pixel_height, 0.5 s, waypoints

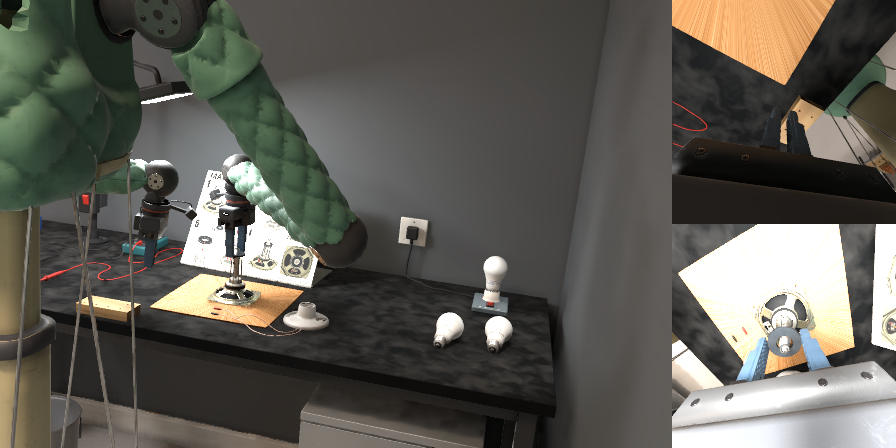R -218 525 1806, 0 100 0, 41 0 91, 45. L -413 537 1689, -10 100 0, 2 0 -100, 10. Base. Camera 659, 2 23 97, 100 -8 0

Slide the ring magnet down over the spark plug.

R234254123500500500490 L148260122500500500501 B500500500
